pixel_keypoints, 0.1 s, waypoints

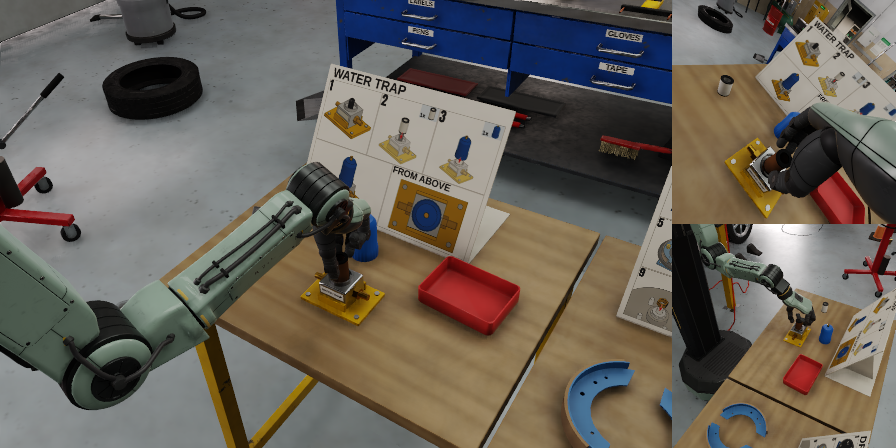R 5 60 1088, 7 78 62, 28 -61 74, 40, tips 20 25 148, 30 84 150, 8 85 150, -13 48 80. Camera 824, -7 -78 -62

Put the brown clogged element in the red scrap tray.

R497470501499562509504541493t500513500i500489500m500490500r500500500
